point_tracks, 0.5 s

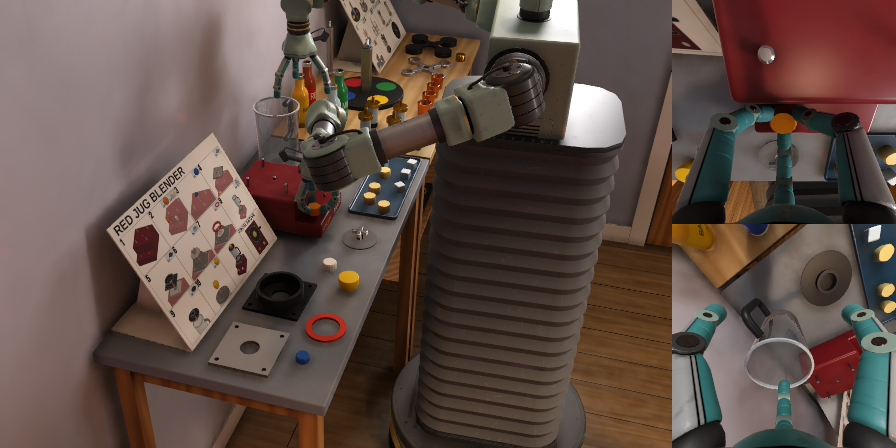R -96 -373 2082, 0 83 56, 20 55 -81, 138, tips 0 -77 147, 67 39 147, -67 39 147. L -54 -45 1880, -13 80 58, -22 -59 77, 25, tips 0 19 145, 18 -11 145, -19 -11 146. Base. Camera 1084, 0 -83 -56
0: (297.9, 41.4, 2.015)
1: (294.6, 72.9, 2.146)
2: (304.1, 96.4, 2.018)
3: (0.000, -0.077, 0.147)
4: (0.067, 0.039, 0.147)
5: (-0.067, 0.039, 0.147)
10: (318.6, 162.5, 1.811)
11: (311.1, 199.1, 1.898)
12: (314.8, 209.8, 1.863)
13: (0.000, 0.019, 0.145)
14: (0.018, -0.011, 0.145)
15: (-0.019, -0.011, 0.146)
base: (0.000, 0.000, 0.000)

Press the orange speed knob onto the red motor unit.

0: (298.1, 41.4, 2.015)
1: (294.8, 72.8, 2.146)
2: (304.2, 96.4, 2.018)
10: (318.7, 166.9, 1.817)
11: (311.8, 204.9, 1.899)
12: (314.3, 212.2, 1.875)
13: (0.000, -0.001, 0.135)
14: (-0.009, 0.003, 0.128)
15: (0.008, 0.004, 0.129)
